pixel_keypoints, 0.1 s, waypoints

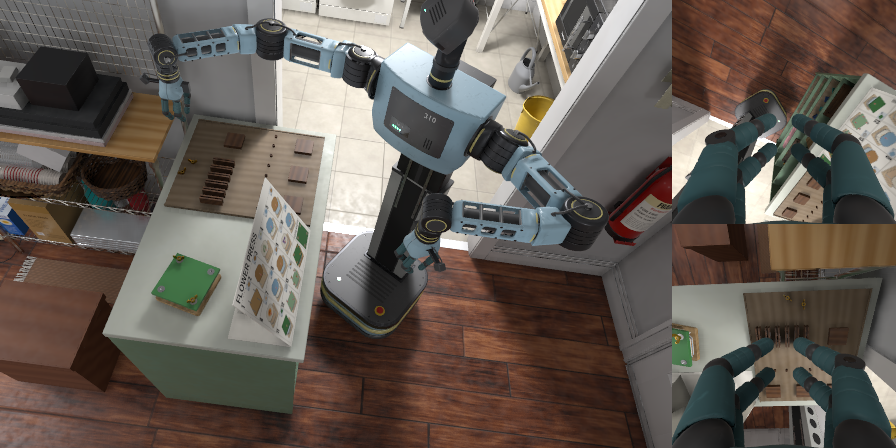R -489 -346 1384, -9 56 82, 13 -81 57, 20, tips 19 -18 131, 19 18 131, -19 18 131, -19 -18 131. L 200 99 1152, -9 55 83, -93 25 -27, 15, tips 18 15 131, 19 -16 131, -19 -15 131, -19 16 131. Base. Camera 2142, 9 -55 -83

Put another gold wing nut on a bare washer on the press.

R335287498341339501344329497t500501500i500500500m500500500r500501500 L587521499569560499582553501t500500500m500500500r500500500 B472482500
